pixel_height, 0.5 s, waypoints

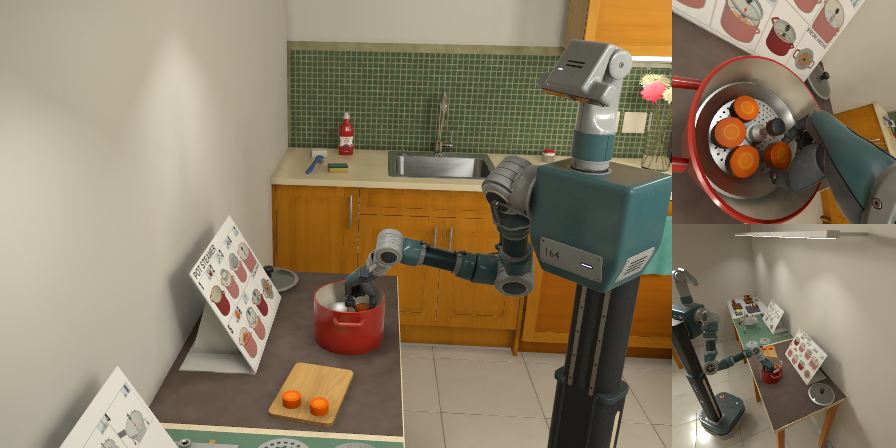R 86 830 1621, 17 98 9, -81 8 58, 23, tips 15 21 124, 15 73 125, 6 45 63, -10 43 56, -22 42 51. Base. Camera 912, 1 34 94, 100 -2 0

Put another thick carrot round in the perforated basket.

R362313062500500500485t500510498i501489498m500500500r500500500l500500500 B500501500
